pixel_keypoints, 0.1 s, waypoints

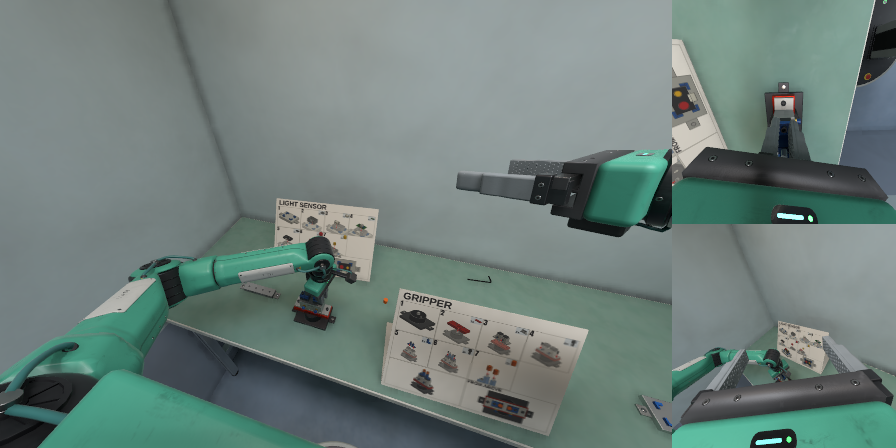R 201 -63 279, -51 -27 82, 86 -24 46, 110. L -44 237 725, 0 77 64, -48 56 -67, 14. Base. Head 15 40. Camera 1637, 0 -77 -64

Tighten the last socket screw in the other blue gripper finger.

R820442501629435501684414501 L484571504487613503484600505 B500500500
